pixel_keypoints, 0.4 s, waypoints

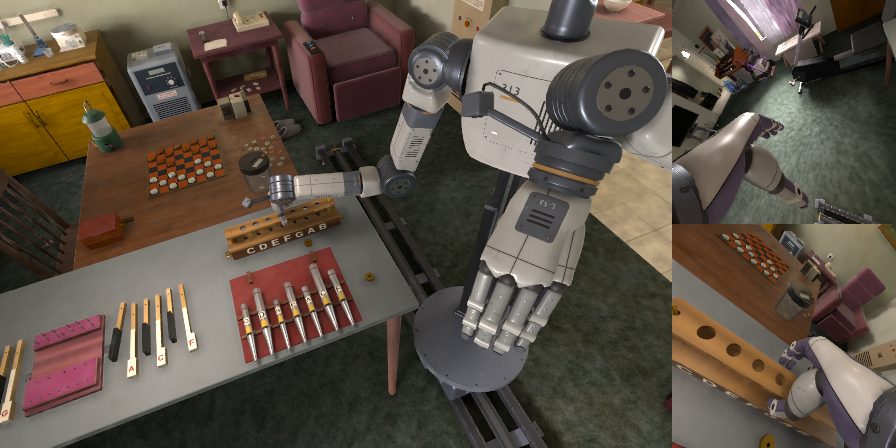R -179 -28 1293, 10 68 73, -34 -66 66, 54, tips 14 12 124, 24 81 125, 6 81 125, -10 41 63, -22 39 57. L 180 77 447, 10 67 74, 58 -64 50, 96, tips 15 12 123, 21 -106 124, 4 -106 125, -13 -107 122, -28 -104 102. Base. Camera 1816, -10 -67 -74

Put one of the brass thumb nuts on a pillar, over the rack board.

R435436484t500500500i500500500m500500500r499500502l500500502
